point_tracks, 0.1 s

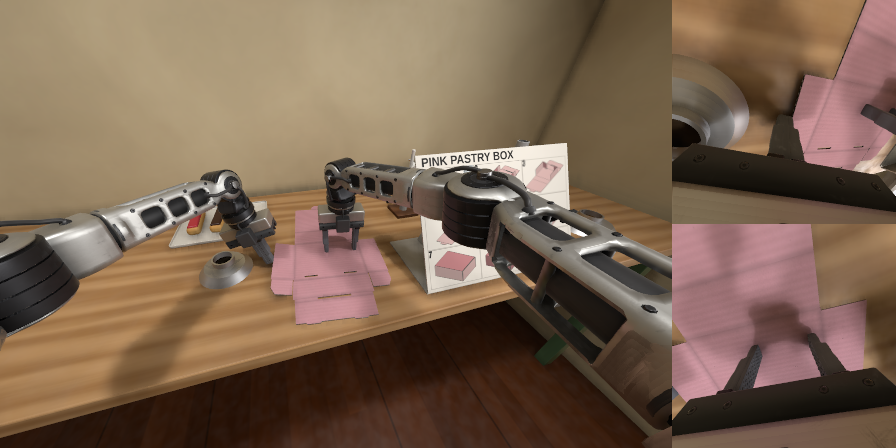R 12 60 626, 0 83 56, 99 -7 10, 65. L -171 85 577, 29 77 56, 95 -31 -6, 0. Base. Camera 414, 0 -83 -56
0: (339.8, 207.0, 0.559)
1: (323.8, 246.2, 0.622)
2: (354.5, 243.7, 0.631)
10: (242.9, 219.5, 0.510)
11: (271.1, 255.5, 0.577)
12: (263.7, 257.9, 0.578)
base: (0.000, 0.000, 0.000)

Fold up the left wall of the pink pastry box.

0: (339.3, 210.1, 0.564)
1: (323.5, 248.7, 0.627)
2: (354.0, 246.2, 0.636)
10: (239.7, 218.7, 0.508)
11: (274.5, 251.9, 0.572)
12: (267.7, 255.0, 0.575)
